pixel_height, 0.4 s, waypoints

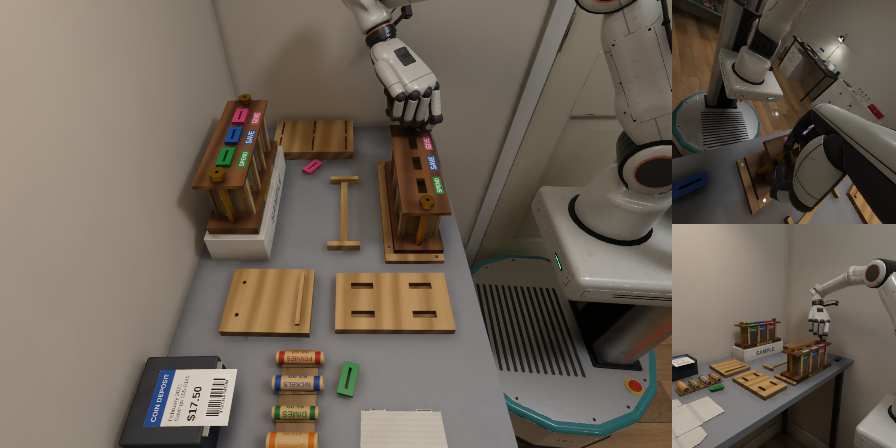R 155 486 746, 2 100 -3, 62 -4 -78, 14, tips 23 42 154, 25 91 155, 9 64 89, -14 60 80, -31 59 72. Base. Camera 620, -2 73 68, 100 3 0

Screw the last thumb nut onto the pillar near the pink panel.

R409128133501460500506t500495501i499505501m500499514r500497508l500498506 B500500500
